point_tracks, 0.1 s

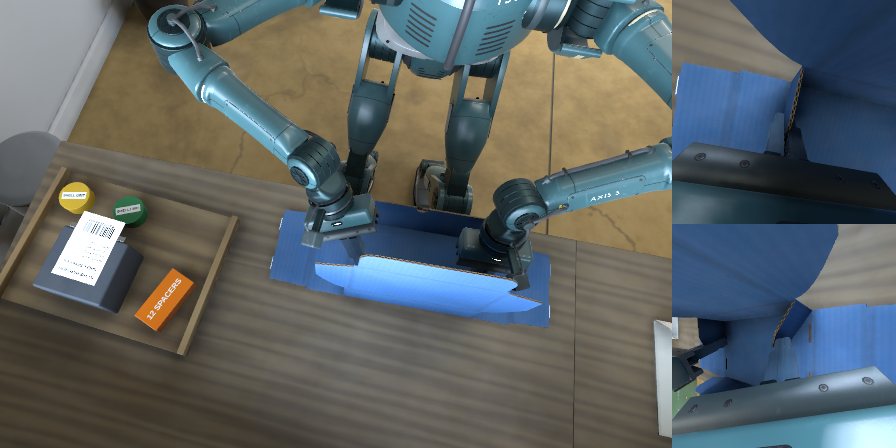R 44 62 805, 37 73 57, -92 18 36, 0. L 250 110 832, -9 66 74, -98 -18 4, 3. Base. Camera 828, 2 -36 -93
0: (335.0, 206.8, 0.736)
1: (365.8, 257.8, 0.801)
2: (355.1, 259.6, 0.808)
10: (497.1, 241.8, 0.743)
11: (467.6, 282.7, 0.833)
12: (480.2, 285.0, 0.832)
base: (0.000, 0.000, 0.000)

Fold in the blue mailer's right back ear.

0: (348.1, 222.0, 0.740)
1: (374.5, 274.3, 0.803)
2: (363.5, 275.8, 0.809)
10: (493.9, 245.7, 0.755)
11: (464.6, 284.1, 0.847)
12: (478.2, 286.7, 0.845)
